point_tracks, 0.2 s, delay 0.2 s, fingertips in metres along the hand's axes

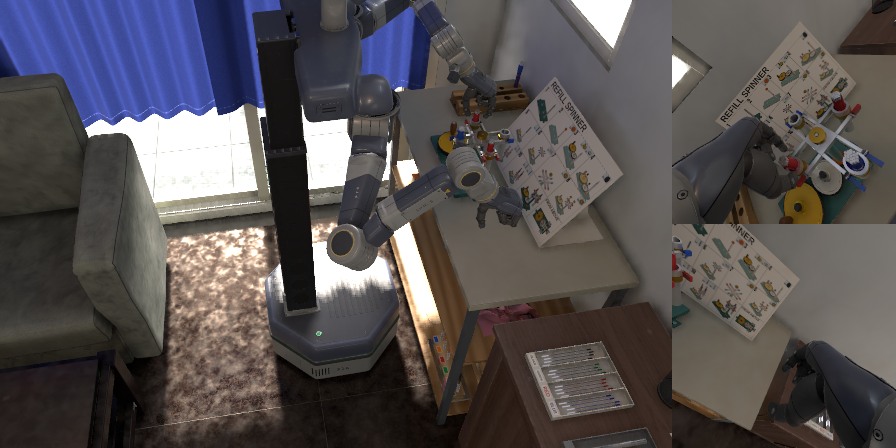R 379 -6 1363, 1 66 75, 99 -14 10, 33, tips 15 14 124, 15 79 125, 7 44 74, -10 40 66, -22 40 60. L 404 -316 1644, 1 66 75, -98 -13 13, 20, tips 15 -22 124, 15 -71 125, 6 -43 73, -10 -41 63, -22 -40 58. Base. Camera 2069, -2 -66 -75
0: (505.6, 184.6, 1.273)
1: (484.4, 222.0, 1.361)
2: (505.6, 218.9, 1.366)
3 thumb: (0.015, 0.014, 0.124)
4 index: (0.015, 0.079, 0.125)
5 middle: (0.007, 0.044, 0.074)
6 ring: (-0.010, 0.040, 0.066)
7 little: (-0.022, 0.040, 0.060)
10: (484.0, 76.4, 1.554)
11: (469.4, 111.5, 1.647)
12: (483.5, 113.0, 1.642)
13 thumb: (0.015, -0.022, 0.124)
14 index: (0.015, -0.071, 0.125)
15 middle: (0.006, -0.043, 0.073)
16 ring: (-0.010, -0.041, 0.063)
17 little: (-0.022, -0.040, 0.058)
base: (0.000, 0.000, 0.000)

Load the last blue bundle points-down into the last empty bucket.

0: (505.6, 184.6, 1.273)
1: (484.3, 222.0, 1.361)
2: (505.6, 218.9, 1.366)
6 ring: (-0.010, 0.040, 0.065)
10: (484.5, 73.9, 1.548)
11: (469.8, 109.2, 1.641)
12: (483.9, 110.7, 1.636)
15 middle: (0.006, -0.043, 0.074)
16 ring: (-0.010, -0.041, 0.065)
17 little: (-0.021, -0.039, 0.059)
